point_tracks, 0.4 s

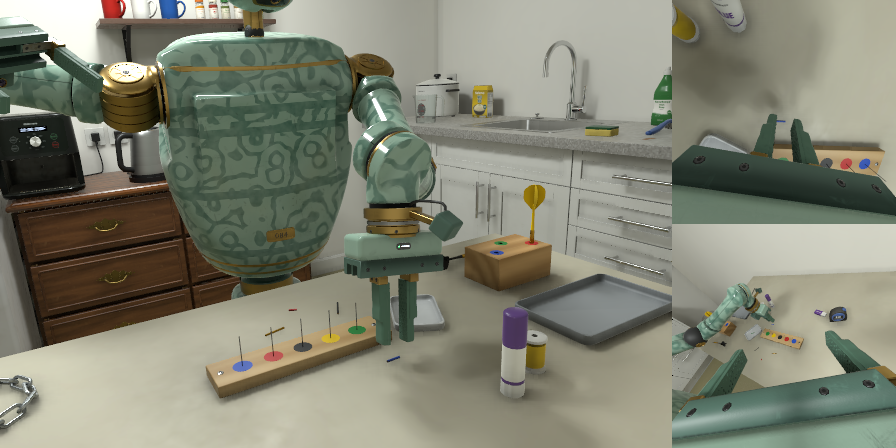R -328 -154 585, 81 57 -17, -45 40 -80, 110. L 71 131 619, 3 100 6, -92 5 -39, 21. Camera 339, -6 -96 -27
0: (-23.4, 35.9, 0.606)
1: (95.4, 79.1, 0.637)
2: (-7.2, 100.2, 0.533)
10: (392.2, 232.3, 0.612)
11: (378.9, 333.3, 0.611)
12: (408.7, 329.0, 0.627)

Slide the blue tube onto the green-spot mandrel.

0: (-23.3, 35.9, 0.606)
1: (95.4, 79.1, 0.637)
2: (-7.2, 100.1, 0.533)
10: (419.8, 224.6, 0.620)
11: (377.2, 315.2, 0.618)
12: (405.1, 324.6, 0.609)
